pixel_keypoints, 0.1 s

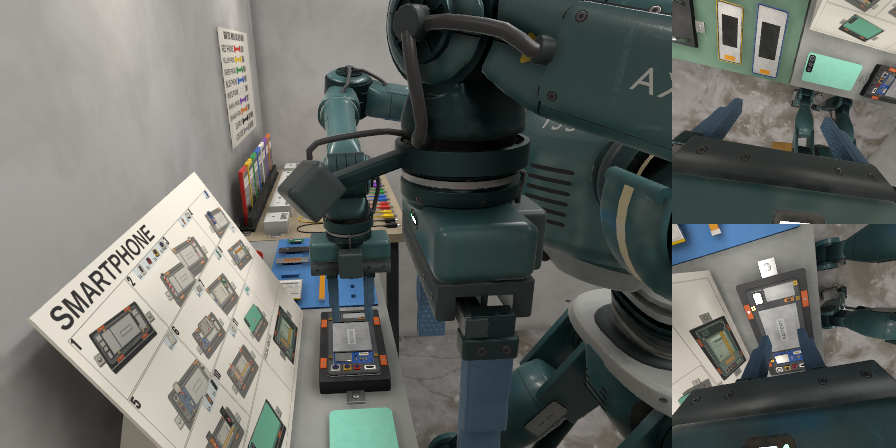R 24 131 687, 5 94 35, 100 -5 0, 37. L 74 95 300, 5 93 35, -1 -35 94, 110. Base. Camera 1248, -5 -94 -35

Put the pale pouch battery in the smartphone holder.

R514500569490606565544602565 L620453501592635500642836500 B500500500
